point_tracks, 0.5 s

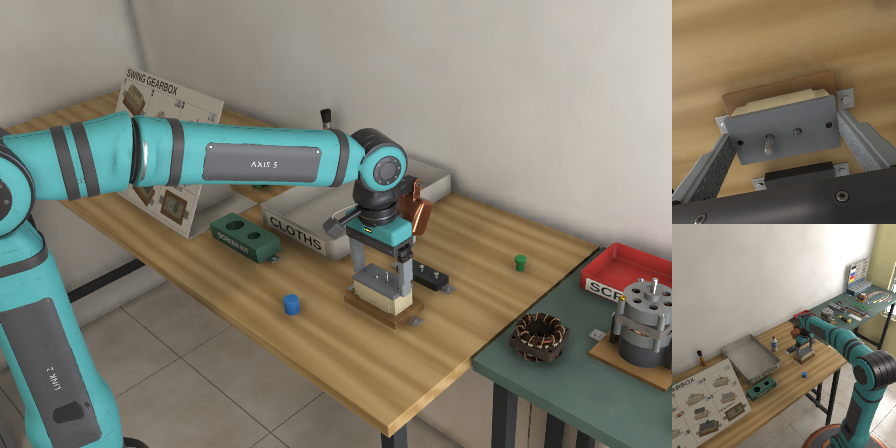R 79 91 1187, 9 85 52, -69 -32 65, 97. Camera 762, -9 -85 -52
0: (376.6, 215.9, 1.125)
1: (406.1, 288.4, 1.149)
2: (356.6, 263.3, 1.225)

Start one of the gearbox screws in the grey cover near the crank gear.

0: (376.8, 216.0, 1.126)
1: (409.0, 290.1, 1.145)
2: (354.4, 261.8, 1.230)
